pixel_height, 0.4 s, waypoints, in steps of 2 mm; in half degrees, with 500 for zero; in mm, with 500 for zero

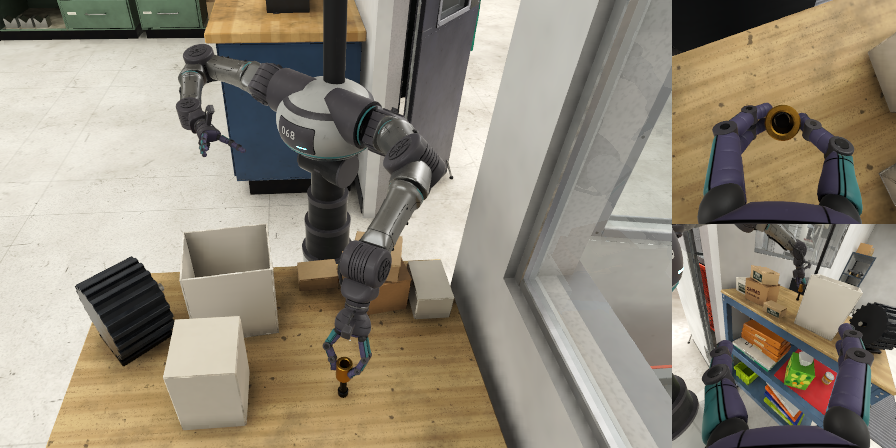R -249 601 968, 60 11 -79, -73 -33 -60, 83, tips 0 -50 96, 8 49 97, -8 49 97. L 24 671 443, -18 86 -49, -94 0 35, 19, tips 0 15 96, 8 -15 97, -8 -16 97. Camera 1607, 1 65 76, 100 -2 0

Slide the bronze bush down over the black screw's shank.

R222149503 L342379450499499501486t500488495i500509497m500511497
